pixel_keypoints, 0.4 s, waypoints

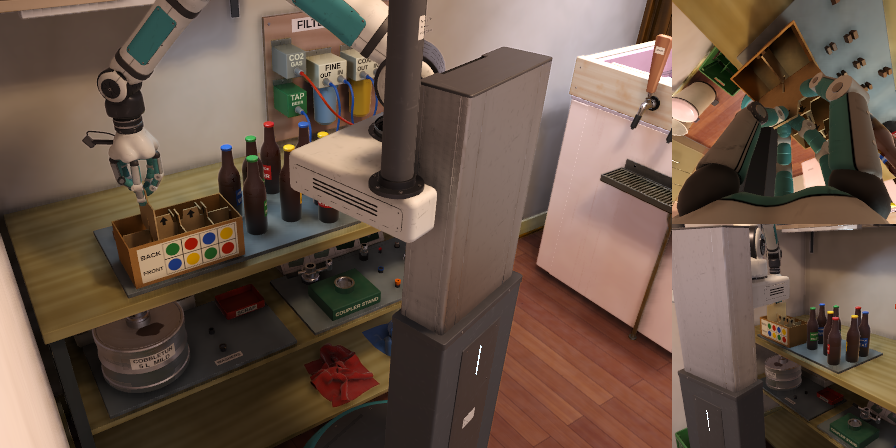R -436 -76 1396, 2 85 53, 85 -29 43, 1, tips 0 -5 144, 41 -13 147, 6 8 144, -6 8 144, -41 -13 147. Base. Camera 888, 1 -85 -52

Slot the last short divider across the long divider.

R302412522309482522315479520t500520484i500500500m491489492r508489492l500500500 B500500500
